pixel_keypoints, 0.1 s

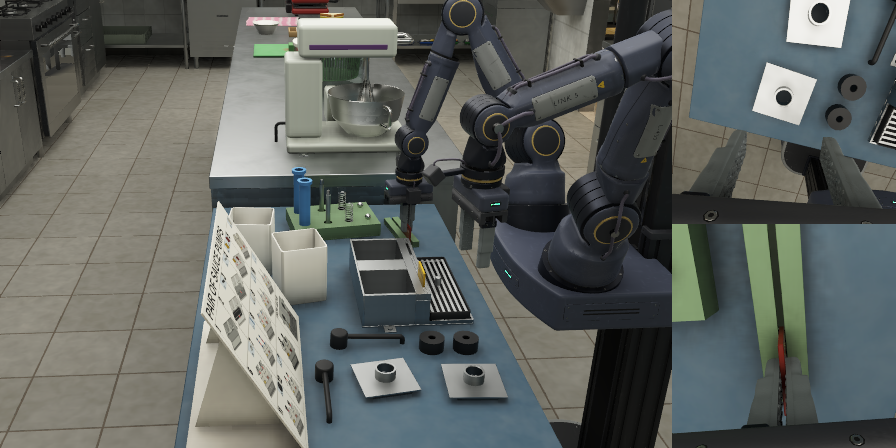R 177 6 1927, -2 91 40, 97 -9 24, 3. L 228 45 1269, -1 91 40, -26 -39 88, 58. Base. Camera 820, 1 -92 -40

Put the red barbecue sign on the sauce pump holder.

R572431498567498499572498498 L643438500 B500500500
